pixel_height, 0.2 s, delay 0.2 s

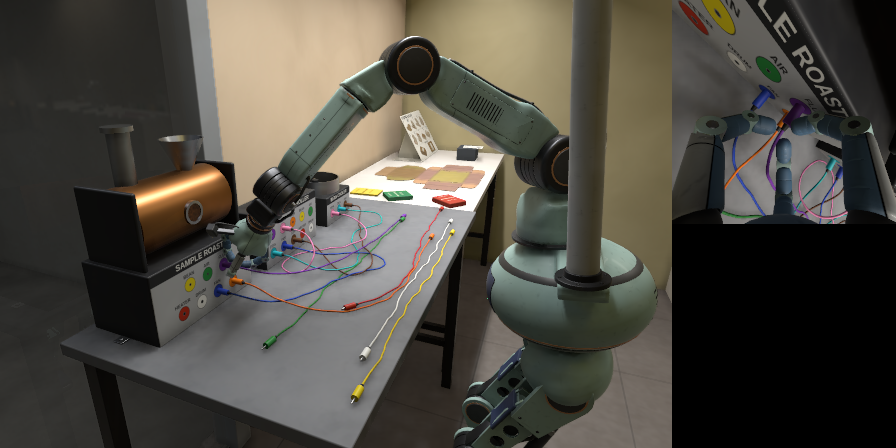R -241 436 934, -48 81 34, 19 -28 94, 20, tips 0 -18 133, 15 9 132, -16 9 133. Base. Camera 534, 0 34 94, 100 1 0

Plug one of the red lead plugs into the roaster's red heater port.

R236261110500499500501t500500500i500500500m500500500
